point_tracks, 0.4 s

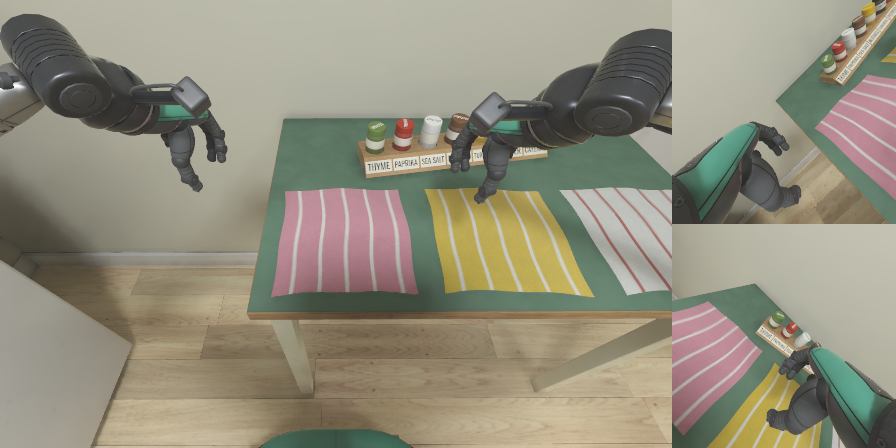R 205 -68 464, 0 63 78, -17 -76 62, 52, tips 15 13 125, 24 80 125, 6 80 125, -10 40 66, -21 39 60. L -200 -86 472, 0 63 78, -18 76 -62, 52, tips 15 -13 124, 23 -80 126, 6 -80 126, -10 -41 66, -21 -39 60. Base. Head 0 44. Camera 498, 0 -63 -77
0: (503.4, 104.5, 0.371)
1: (480.8, 194.9, 0.442)
2: (459.4, 162.8, 0.487)
3: (0.015, 0.013, 0.125)
4: (0.024, 0.080, 0.125)
5: (0.006, 0.080, 0.125)
6: (-0.010, 0.040, 0.066)
7: (-0.021, 0.039, 0.060)
10: (173.7, 92.4, 0.379)
11: (194.6, 183.2, 0.449)
12: (215.2, 152.6, 0.494)
13: (0.015, -0.013, 0.124)
14: (0.023, -0.080, 0.126)
15: (0.006, -0.080, 0.126)
16: (-0.010, -0.041, 0.066)
17: (-0.021, -0.039, 0.060)
base: (0.000, 0.000, 0.000)
head: (0.000, 0.768)

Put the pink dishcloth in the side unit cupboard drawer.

0: (480.3, 120.7, 0.396)
1: (463.7, 205.6, 0.465)
2: (442.6, 171.0, 0.514)
3: (0.015, 0.009, 0.124)
4: (0.024, 0.084, 0.125)
5: (0.006, 0.084, 0.125)
6: (-0.010, 0.040, 0.067)
10: (200.4, 110.8, 0.400)
11: (215.0, 196.4, 0.468)
12: (235.3, 162.8, 0.518)
13: (0.015, -0.009, 0.124)
14: (0.023, -0.084, 0.126)
15: (0.006, -0.084, 0.126)
16: (-0.010, -0.040, 0.065)
head: (0.000, 0.770)
